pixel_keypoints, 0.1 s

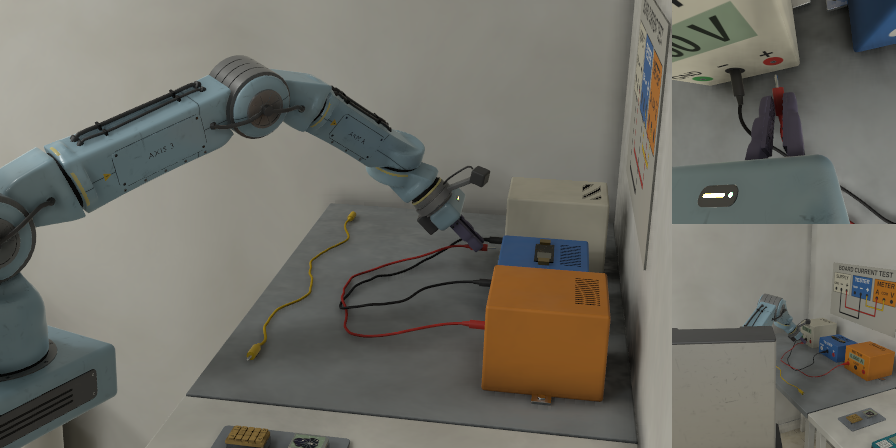R 229 30 1819, 69 71 14, -20 36 -91, 10. Base. Camera 1417, 1 -95 -30

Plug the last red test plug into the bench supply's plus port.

R589449500639524498637530503 B500500500
